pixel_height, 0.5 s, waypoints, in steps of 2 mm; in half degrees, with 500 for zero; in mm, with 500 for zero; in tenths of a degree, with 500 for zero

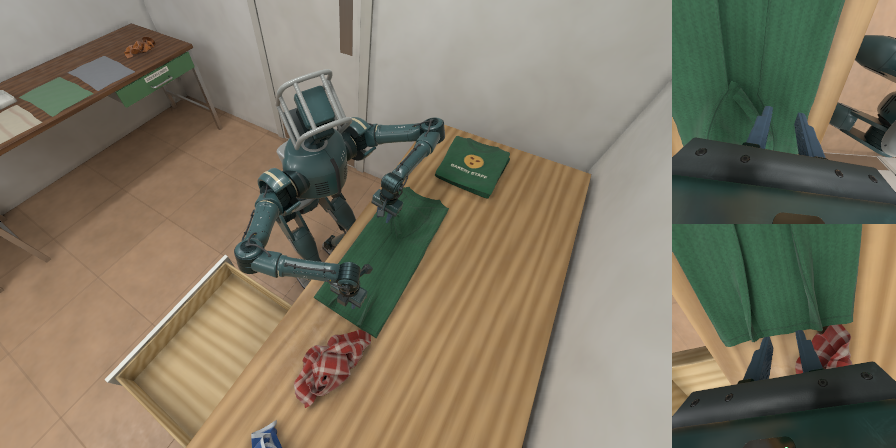R 8 1006 378, 0 100 0, 84 0 -54, 33. L 159 1009 736, -4 100 3, -79 -5 61, 33. Base. Camera 1902, -3 82 57, 100 4 0

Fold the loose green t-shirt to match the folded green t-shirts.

R356289447500496500500 L383216446500500500500 B517467482
